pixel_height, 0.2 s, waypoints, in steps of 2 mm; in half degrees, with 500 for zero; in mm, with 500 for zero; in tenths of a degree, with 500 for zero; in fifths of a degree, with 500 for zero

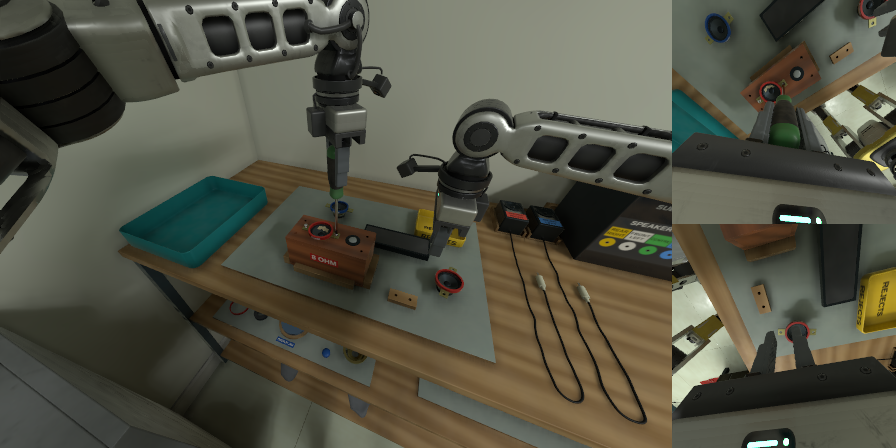R 189 300 299, 1 100 0, 36 -1 93, 22. L 2 194 372, 0 100 1, 34 1 -94, 29. Base. Head 0 40. Camera 1294, 0 64 77, 100 0 0

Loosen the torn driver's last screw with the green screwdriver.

R435243497 L336177547498439500471 B500500500
